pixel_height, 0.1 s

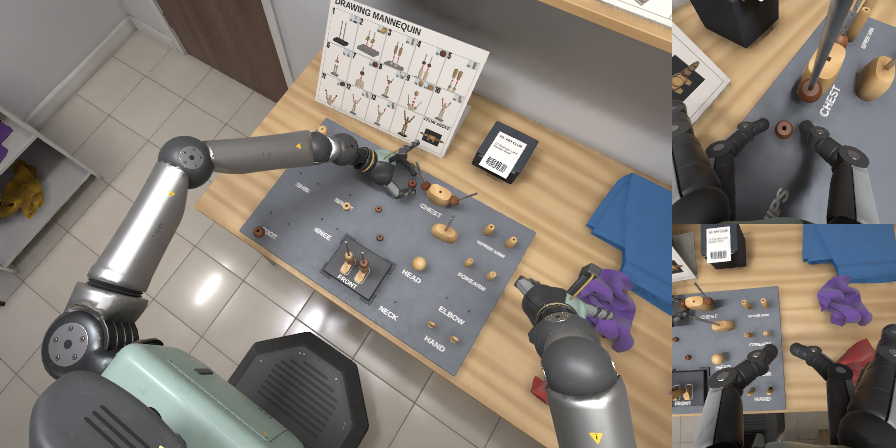R 319 783 126, 28 86 43, 83 1 -56, 13, tips 0 -16 144, 23 102 129, 0 15 146, -23 99 132. L 115 1010 462, 74 67 -7, -11 1 -99, 34, tips 0 27 145, 23 -102 129, 0 -25 147, -23 -103 129. Base. Camera 1049, -8 94 32, 100 9 0

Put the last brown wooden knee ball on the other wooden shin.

R543291266500500500501t500500500i500500500m500500500r500503497 L410181033500500500501t500500500i500499500m500500500r500500500 B500500500
